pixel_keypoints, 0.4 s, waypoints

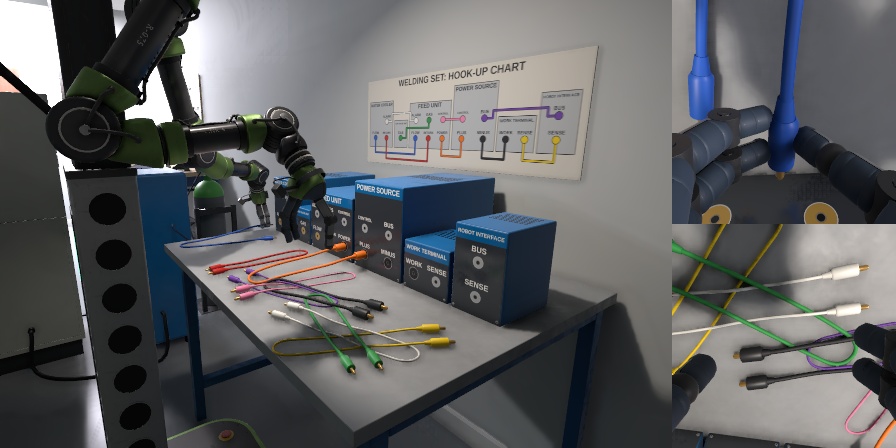R -56 29 852, 4 96 27, -79 -14 60, 84, tips 0 -51 146, 12 50 147, -12 50 147. L -302 -2 1671, 16 95 27, -41 -18 89, 11, tips 0 13 144, 12 -15 146, -12 -14 147. Base. Camera 1230, 0 -97 -22

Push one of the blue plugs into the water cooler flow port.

R470436499494526497454514501t500500500i500501500m500501500 L424453515429493514431494521t500482492i500517493m500519492 B500500500
